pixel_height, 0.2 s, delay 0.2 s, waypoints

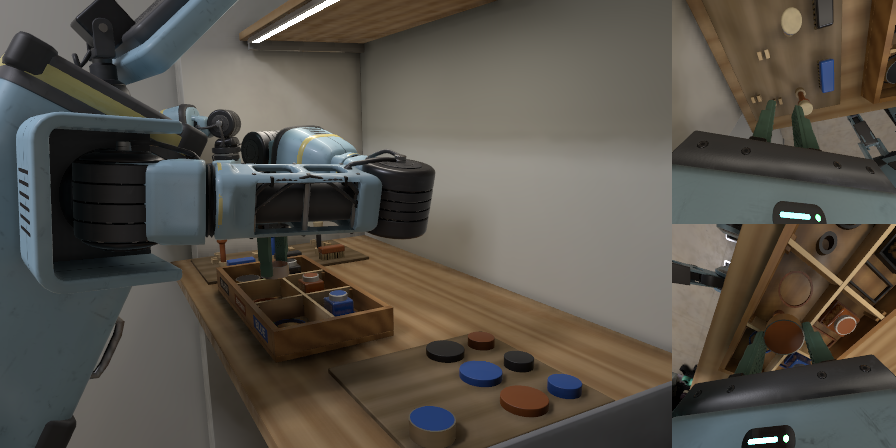R -122 254 914, 0 100 -1, 34 1 94, 50. L -276 204 1299, -1 100 0, -3 0 -100, 24. Base. Camera 358, -1 19 98, 100 4 0

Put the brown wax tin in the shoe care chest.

R265266093501501500490 L229206154500500500500 B500500500
